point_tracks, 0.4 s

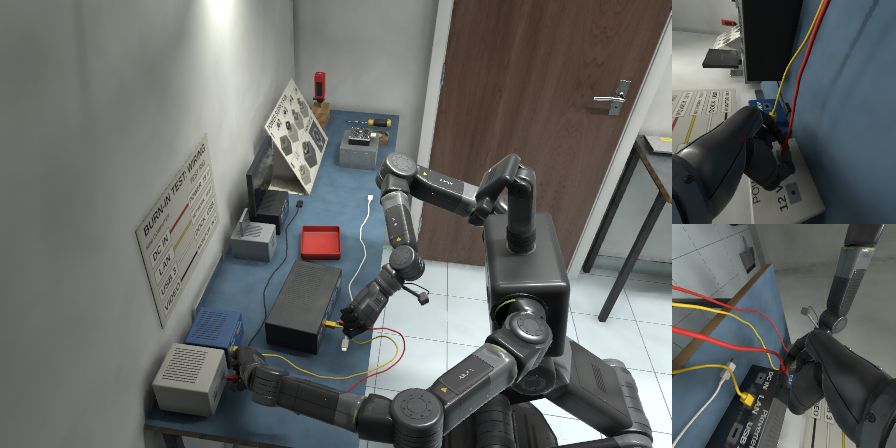R 20 252 1310, -70 43 57, -25 60 -76, 2, tips 18 34 106, 19 57 108, 7 46 63, -10 43 55, -22 42 51. L -245 368 1260, -71 48 52, -16 61 -78, 2, tips 18 -34 107, 19 -56 108, 7 -46 62, -10 -43 55, -22 -42 50. Base. Camera 1112, 2 -78 -62
0: (379.0, 307.9, 1.241)
1: (344.1, 320.9, 1.319)
2: (341.9, 327.5, 1.302)
3: (0.018, 0.034, 0.106)
4: (0.019, 0.057, 0.108)
5: (0.007, 0.046, 0.063)
6: (-0.010, 0.043, 0.055)
7: (-0.022, 0.042, 0.051)
10: (264.7, 359.7, 1.198)
11: (231.0, 380.7, 1.251)
12: (233.9, 372.9, 1.268)
13: (0.018, -0.034, 0.107)
14: (0.019, -0.056, 0.108)
15: (0.007, -0.046, 0.062)
16: (-0.010, -0.043, 0.055)
17: (-0.022, -0.042, 0.050)
base: (0.000, 0.000, 0.000)

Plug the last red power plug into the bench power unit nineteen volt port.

0: (379.0, 307.9, 1.241)
1: (344.0, 321.1, 1.318)
2: (342.0, 327.3, 1.302)
3: (0.019, 0.044, 0.100)
4: (0.021, 0.048, 0.102)
5: (0.007, 0.045, 0.062)
6: (-0.010, 0.043, 0.056)
7: (-0.021, 0.042, 0.051)
10: (264.3, 359.1, 1.200)
11: (230.9, 379.7, 1.255)
12: (233.5, 372.7, 1.270)
13: (0.020, -0.045, 0.101)
14: (0.021, -0.045, 0.102)
16: (-0.010, -0.044, 0.055)
17: (-0.022, -0.043, 0.050)
